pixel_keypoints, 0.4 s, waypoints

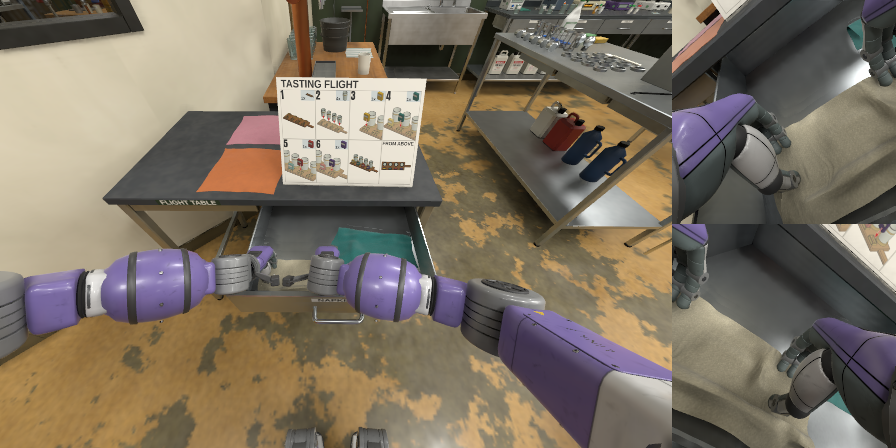R -36 144 662, 0 64 77, 0 -77 64, 31, tips 15 24 124, 21 70 125, 4 70 125, -13 71 122. L -193 143 663, 1 64 77, 0 77 -64, 31, tips 15 -23 124, 21 -70 125, 5 -69 125, -12 -71 122. Base. Head 0 50. Camera 1331, 0 -64 -76

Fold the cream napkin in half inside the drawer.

R484539503486586498486559506t500499500i499500500m499501500r500500500 L422537501432584497436557505t500500500i500501500m499499500r499500500 B500500500
